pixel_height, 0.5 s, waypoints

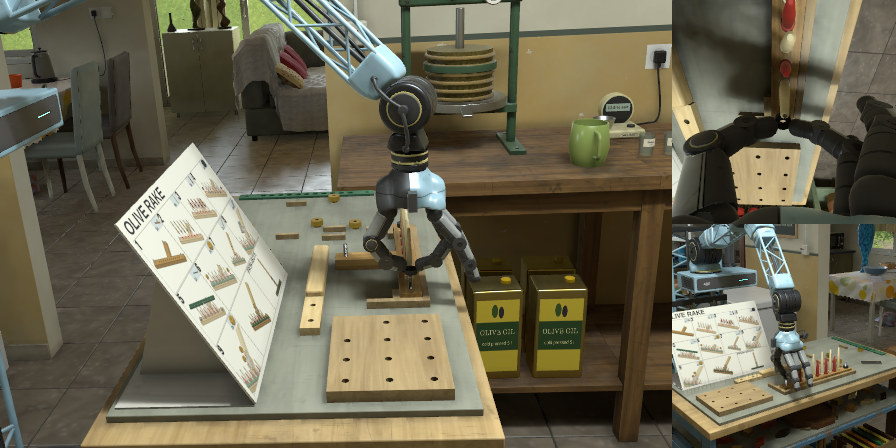R 104 492 1117, 0 100 -1, 100 0 -3, 13, tips 0 -20 158, 30 100 173, 0 16 160, -30 100 173. Base. Camera 565, -2 34 94, 100 5 0

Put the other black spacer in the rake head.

R410277054496500502487t500503498i500500500m500495498r500500500 B500500500
